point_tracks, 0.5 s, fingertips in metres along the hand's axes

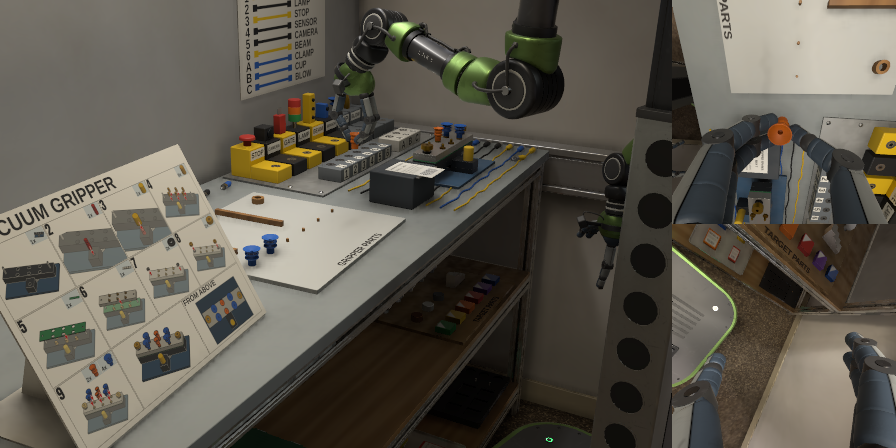R 606 78 1851, -15 64 75, -3 -76 64, 126, tips 0 -75 146, 12 74 147, -12 74 147. L 38 -190 1667, 1 94 34, -85 -17 50, 10, tips 0 12 146, 12 -15 147, -12 -13 146. Base. Camera 1440, 1 -94 -35
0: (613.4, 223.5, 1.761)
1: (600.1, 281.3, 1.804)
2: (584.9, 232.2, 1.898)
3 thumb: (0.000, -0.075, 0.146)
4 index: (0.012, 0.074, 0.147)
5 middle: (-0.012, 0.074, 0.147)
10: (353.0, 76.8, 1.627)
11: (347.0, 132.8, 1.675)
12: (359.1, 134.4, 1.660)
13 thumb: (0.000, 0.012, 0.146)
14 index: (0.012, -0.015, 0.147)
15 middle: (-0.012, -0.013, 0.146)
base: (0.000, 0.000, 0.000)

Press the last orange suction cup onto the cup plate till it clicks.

0: (613.4, 223.5, 1.761)
1: (600.0, 281.3, 1.804)
2: (584.8, 232.2, 1.898)
10: (391.3, 69.0, 1.725)
11: (387.7, 122.1, 1.772)
12: (394.1, 123.5, 1.758)
13 thumb: (0.000, 0.004, 0.142)
14 index: (0.012, -0.006, 0.144)
15 middle: (-0.012, -0.008, 0.144)
